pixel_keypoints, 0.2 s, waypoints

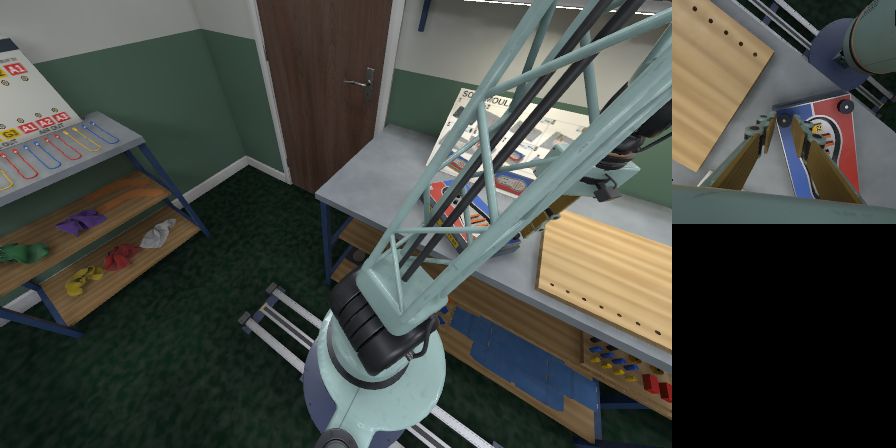R 523 14 635, 0 63 77, -99 -8 7, 32. Base. Camera 595, 0 -63 -77

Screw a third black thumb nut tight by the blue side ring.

R728454475704502481684502476 B500500500
